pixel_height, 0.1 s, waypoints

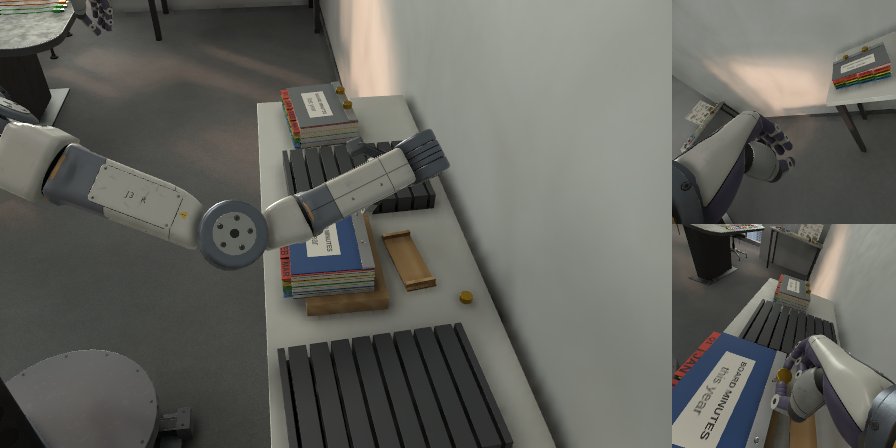R 53 694 862, -34 94 0, -3 -1 100, 10, tips 18 29 107, 18 63 108, 6 45 63, -10 43 56, -22 42 51. L -545 535 1319, 12 99 13, -67 17 -73, 10, tips 15 -35 124, 21 -59 126, 4 -60 125, -12 -60 121, -28 -62 109. Base. Camera 818, 0 65 76, 100 0 0

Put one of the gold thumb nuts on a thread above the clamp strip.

R357207114500500500490t500510495i502487493m500500501r501499501l501500501 L100027282501500500501t500500500i500500500m500500500r500500500l500500500 B500500500
